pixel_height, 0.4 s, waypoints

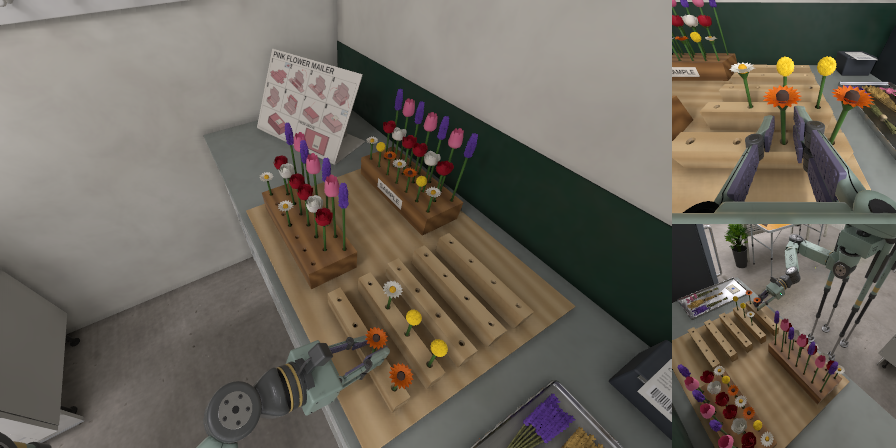R 50 550 197, 82 34 46, 48 0 -88, 24. Base. Camera 645, -2 74 68, 100 2 0

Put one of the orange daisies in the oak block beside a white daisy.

R370348095500500500482 B500500500
